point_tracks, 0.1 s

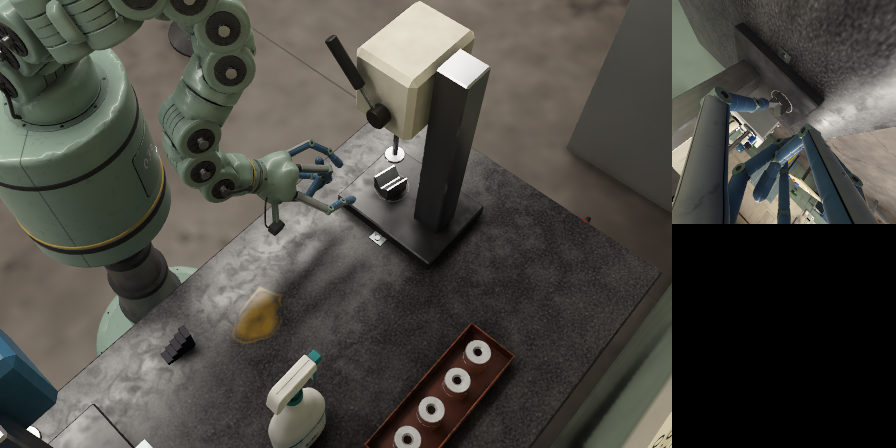R 6 -82 1305, 72 0 69, -46 -75 48, 62, tips 0 -46 192, -38 12 116, 19 26 192, -19 26 191, 30 10 149. Camera 1180, -1 -53 -85
0: (290.2, 177.6, 1.222)
1: (348.0, 196.0, 1.286)
2: (328.3, 165.5, 1.325)
3: (0.000, -0.046, 0.192)
4: (-0.038, 0.012, 0.116)
5: (0.019, 0.026, 0.192)
6: (-0.019, 0.026, 0.191)
7: (0.030, 0.010, 0.149)

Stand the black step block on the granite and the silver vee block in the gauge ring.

done
